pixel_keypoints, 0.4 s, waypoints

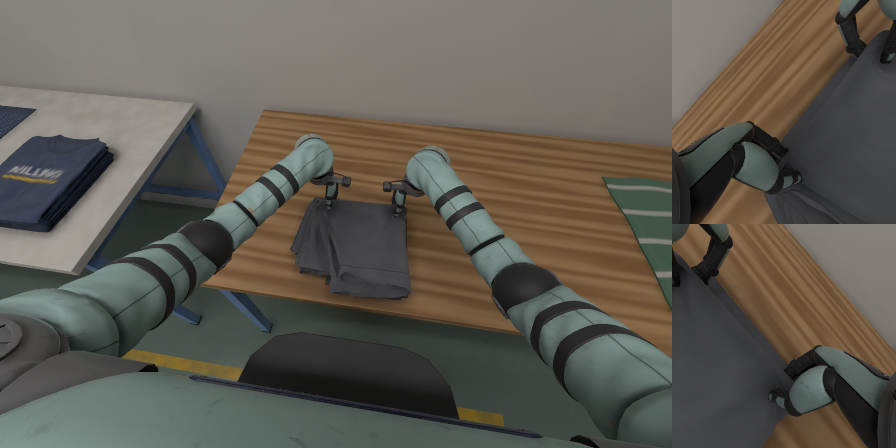R 166 -31 744, -8 81 58, 2 -58 82, 2, tips 15 33 103, 18 48 105, 3 48 104. L -15 -54 759, -2 82 57, -26 54 -80, 5, tips 14 -27 105, 18 -46 106, 1 -45 105. Base. Head 8 55. Camera 1472, 0 -54 -84

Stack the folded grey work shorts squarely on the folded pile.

R567419521559483514558479506t502528485i498479490m501491495 L495407520492470516494467508t504465483i497523488m503510495
